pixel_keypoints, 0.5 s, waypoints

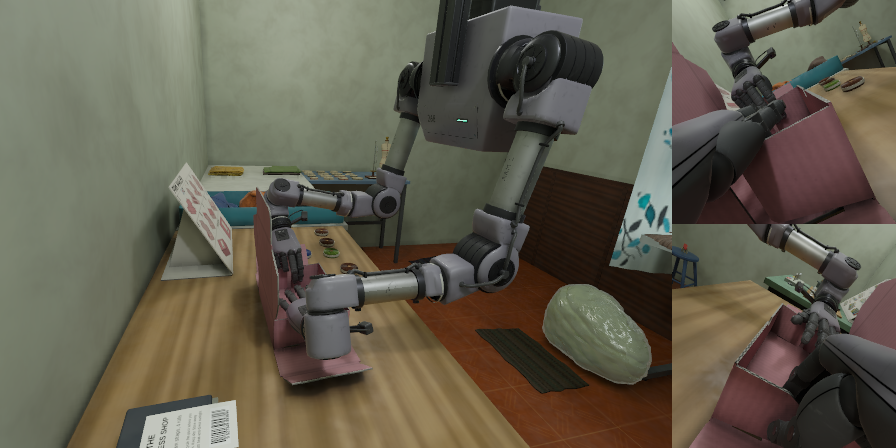R -104 143 953, 16 97 16, 28 11 -95, 0, tips 14 37 124, 21 52 124, 5 52 126, -12 43 56, -28 41 50. L -49 237 788, -7 68 73, 34 70 -63, 29, tips 55 -104 75, 30 -143 97, 5 -153 102, -20 -145 97, -44 -122 85. Base. Camera 1256, 6 -95 -31

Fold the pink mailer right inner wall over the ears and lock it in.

R454502494460565500462569488t500492500i501508500m500508499r500499502l500499502 L483622506484678505477645509t504502500i500500500m500500500r500500500l500500500 B500500500
